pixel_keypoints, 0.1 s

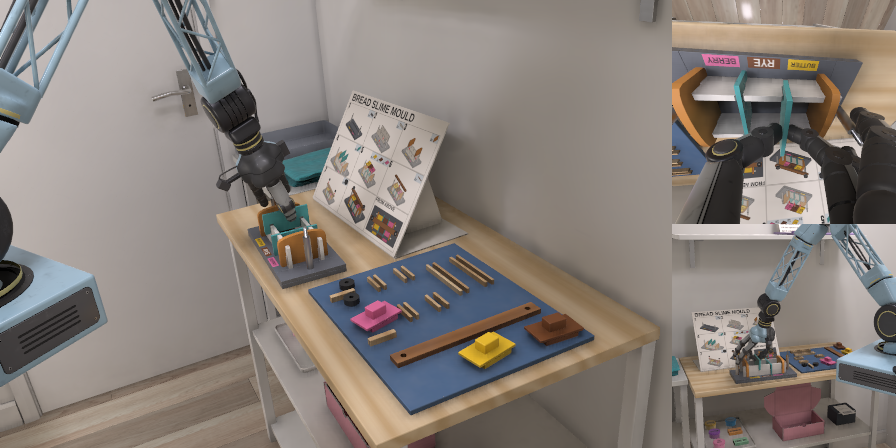R -108 -30 1385, 37 73 58, -39 -44 81, 0, tips 0 -12 175, 30 95 176, 0 10 177, -30 95 176. Camera 633, -11 -90 -42

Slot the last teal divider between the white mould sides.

R427418501t500522488i500500500m500465479r500500500
